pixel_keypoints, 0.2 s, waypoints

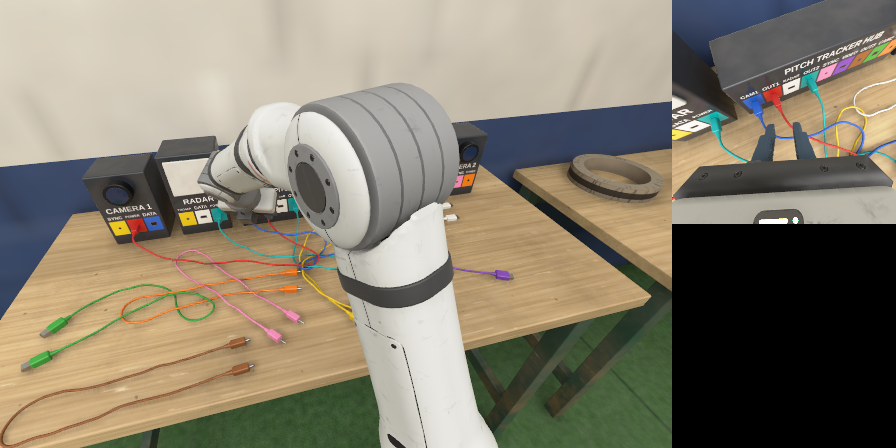R -174 -23 748, 5 25 97, 100 6 -6, 25. Base. Head -12 38. Camera 530, 0 -79 -61

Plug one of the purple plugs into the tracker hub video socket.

R409466478423488486447496466 B500500500 E500500
